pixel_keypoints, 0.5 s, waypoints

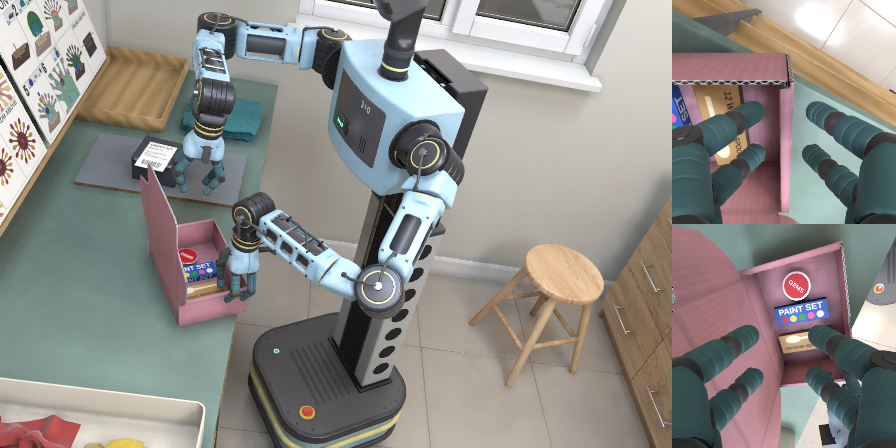R -308 -89 1436, -31 75 58, 93 10 36, 34, tips 19 -25 131, 19 25 131, -19 25 131, -19 -24 131. L -229 144 1450, -29 77 57, 44 64 -63, 28, tips 19 23 131, 19 -22 131, -19 -22 131, -19 22 131. Base. Camera 1960, 18 -75 -64

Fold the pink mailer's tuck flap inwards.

R341328434317403431346402441t500501500i500500500m500500500r500500500 L406550514399622512391596514t500500501i500499500m500499501r500501501 B500500500
